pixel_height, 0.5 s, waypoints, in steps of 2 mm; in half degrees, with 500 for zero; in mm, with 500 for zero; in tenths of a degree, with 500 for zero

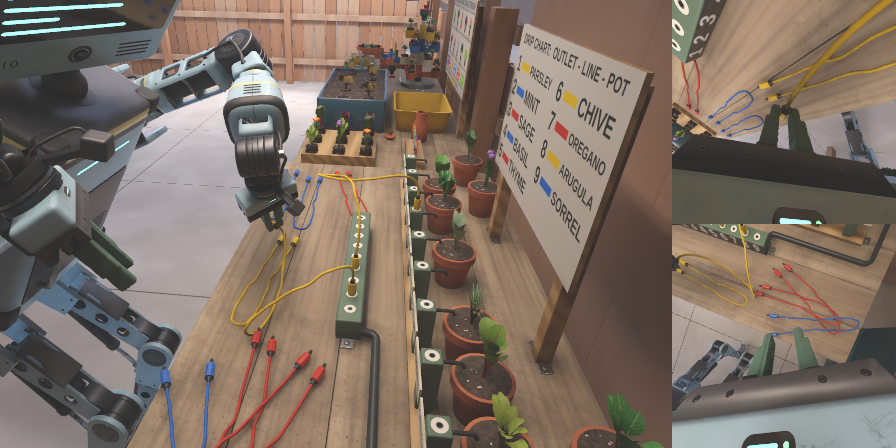R -244 304 409, 41 89 20, 46 -1 -89, 27. L -125 468 805, 3 90 44, -82 27 -50, 14. Base. Camera 1370, 1 50 86, 100 -2 0

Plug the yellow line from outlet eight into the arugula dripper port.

R120269533500500501500 L301204484454481452486 B500500500
